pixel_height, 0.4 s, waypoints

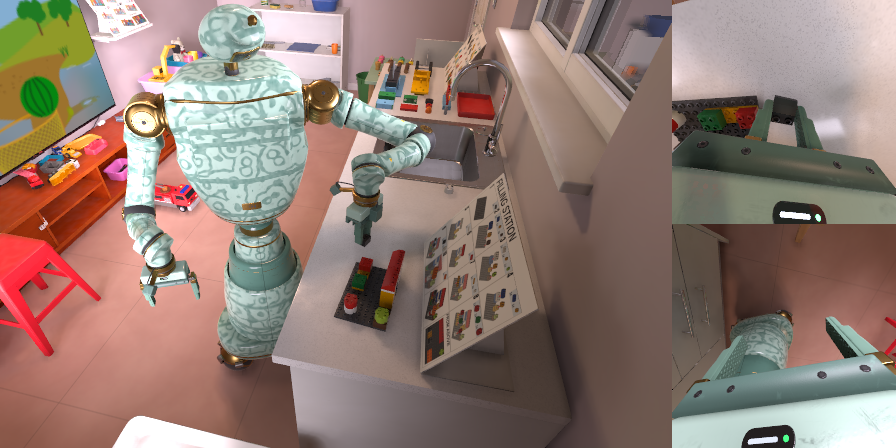R -443 861 695, 0 100 0, -98 0 -22, 110. L 85 703 790, 0 100 -1, 59 1 81, 31. Base. Camera 1196, 1 64 77, 100 -1 0

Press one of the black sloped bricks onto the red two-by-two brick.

R174297335 L366243520501470501490 B500500500
